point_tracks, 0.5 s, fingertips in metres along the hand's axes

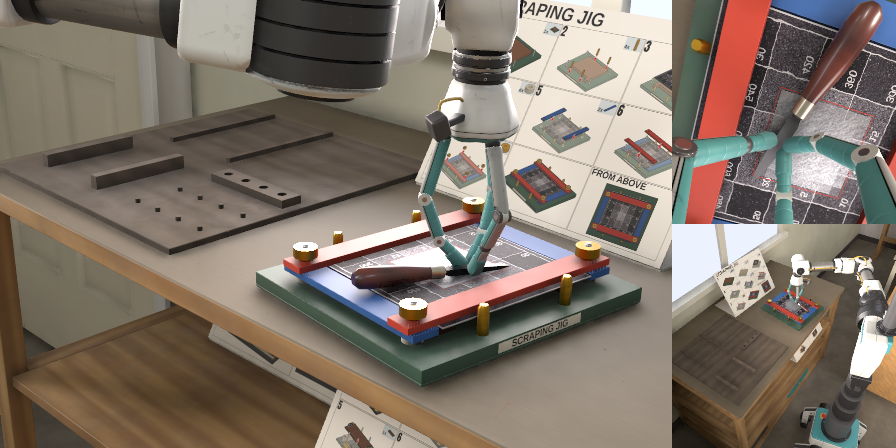R 144 41 1170, -2 94 35, -40 -33 85, 4, tips 0 -14 198, 3 3 199, -5 3 199. Base. Camera 508, 0 -93 -36
0: (474.0, 155.0, 1.128)
1: (472.1, 264.0, 1.160)
2: (461.1, 256.2, 1.180)
3 thumb: (0.000, -0.014, 0.198)
4 index: (0.003, 0.003, 0.199)
5 middle: (-0.005, 0.003, 0.199)
base: (0.000, 0.000, 0.000)

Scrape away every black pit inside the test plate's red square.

0: (461.5, 152.1, 1.148)
1: (460.7, 259.0, 1.181)
2: (449.2, 253.2, 1.197)
3 thumb: (0.000, -0.009, 0.197)
4 index: (-0.005, -0.003, 0.195)
5 middle: (0.003, -0.002, 0.196)
base: (0.000, 0.000, -0.002)
